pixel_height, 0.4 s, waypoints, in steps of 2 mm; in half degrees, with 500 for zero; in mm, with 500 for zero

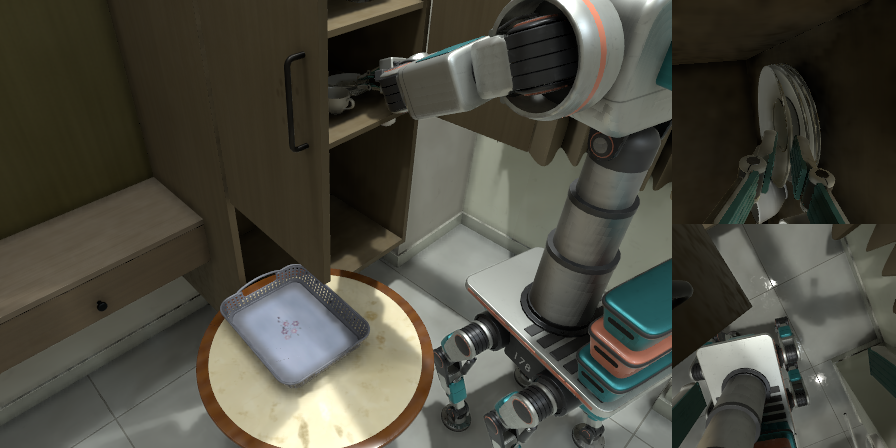R 632 478 1287, 0 100 0, 88 0 48, 144. L 86 688 1572, -55 43 71, 4 87 -50, 15. Camera 1588, 0 63 78, 100 0 0

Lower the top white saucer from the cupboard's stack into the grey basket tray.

R587048555500500500501 L363081449499474506499
